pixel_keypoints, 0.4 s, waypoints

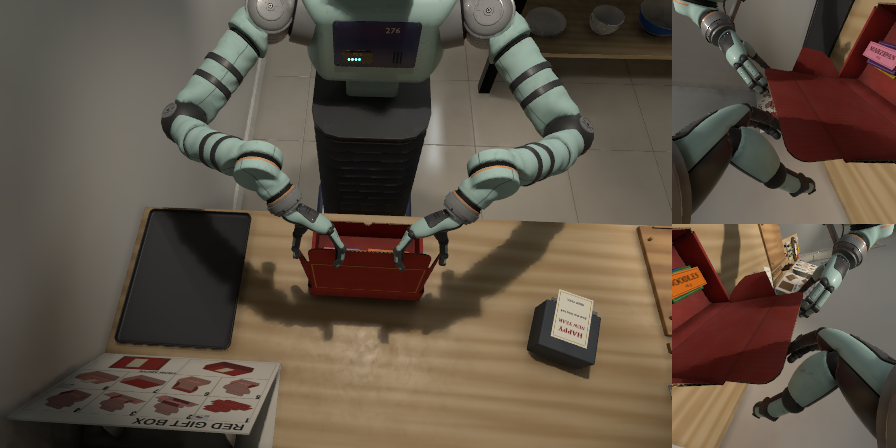R -36 61 828, -1 86 51, 97 13 -20, 66, tips 13 0 105, 18 79 105, 4 79 105. L 159 70 818, -1 86 50, 99 -4 10, 66, tips 13 0 105, 17 -80 106, 4 -78 105. Base. Camera 1924, -3 -44 -90

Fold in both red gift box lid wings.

R482426553462511533502518534t499500500i500499500m500501500 L588432554602521534562522534t500500499i500501500m500500500
